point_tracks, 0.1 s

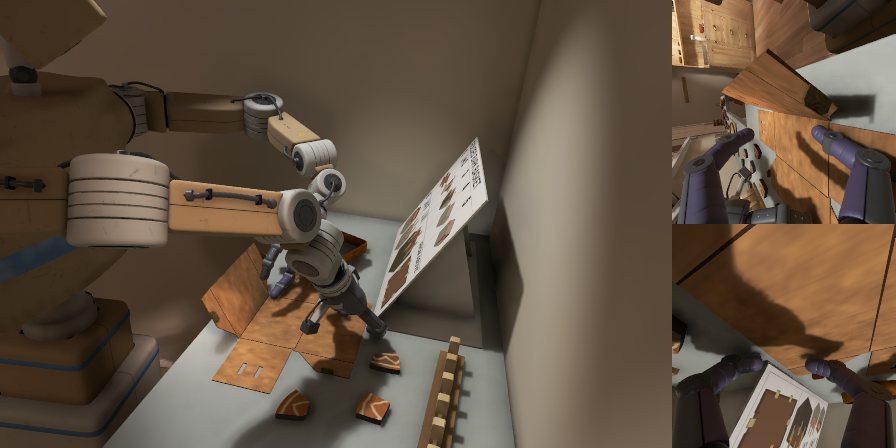R 41 175 803, 30 60 74, -73 -36 58, 44, tips 0 -30 130, 0 30 131. L -119 110 827, -42 78 -46, 9 54 83, 65, tips 0 40 143, 0 -42 144. Base. Camera 495, 6 -91 -41
0: (338.1, 288.5, 0.714)
1: (371.9, 330.6, 0.784)
2: (344.7, 313.2, 0.821)
3: (0.000, -0.030, 0.130)
4: (0.000, 0.030, 0.131)
10: (300.1, 231.6, 0.882)
11: (274.6, 293.0, 0.862)
12: (264.8, 272.7, 0.791)
13: (0.000, 0.040, 0.143)
14: (0.000, -0.042, 0.144)
base: (0.000, 0.000, 0.000)

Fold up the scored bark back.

0: (334.3, 289.8, 0.716)
1: (368.4, 331.7, 0.786)
2: (341.4, 314.4, 0.823)
4: (0.000, 0.029, 0.131)
10: (299.8, 233.9, 0.884)
11: (274.5, 295.6, 0.865)
12: (264.4, 274.9, 0.792)
13: (0.000, 0.043, 0.144)
